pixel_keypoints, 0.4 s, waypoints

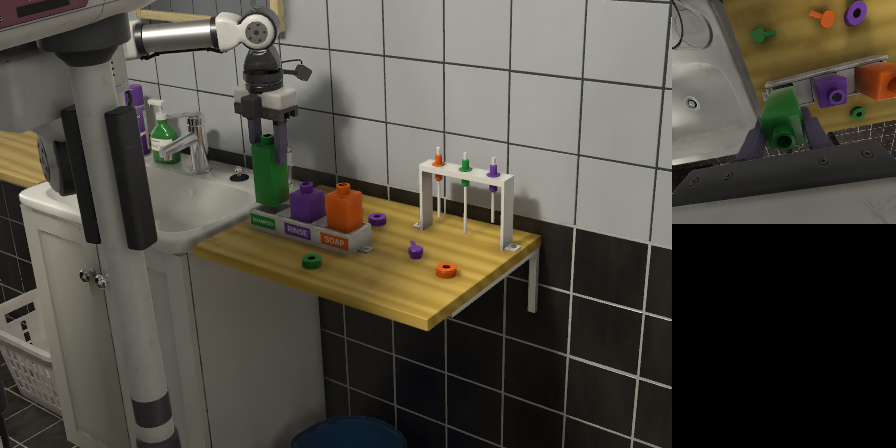R -119 -124 1622, 5 92 39, 78 21 -59, 46. Base. Camera 1363, -5 -92 -39

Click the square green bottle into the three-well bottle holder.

R430317506424410504445418507 B499500500
